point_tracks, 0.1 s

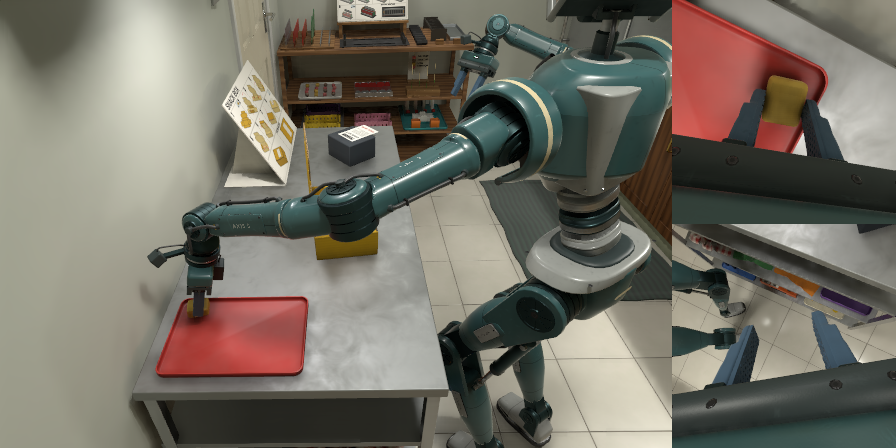R 386 -394 1405, -42 88 21, -59 -44 68, 55. L -291 167 984, -20 82 54, -18 -57 80, 38. Base. Camera 1533, -4 -81 -58
0: (481.3, 55.2, 1.379)
1: (471.9, 96.4, 1.379)
2: (452.8, 90.2, 1.430)
10: (200.4, 257.7, 0.920)
11: (198.6, 292.3, 1.007)
12: (197.2, 311.6, 0.961)
base: (0.000, 0.000, 0.000)

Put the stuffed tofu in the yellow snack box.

0: (481.5, 55.2, 1.379)
1: (472.1, 96.3, 1.379)
2: (452.9, 90.1, 1.430)
10: (211.6, 243.0, 0.898)
11: (208.4, 280.2, 0.985)
12: (207.1, 298.3, 0.940)
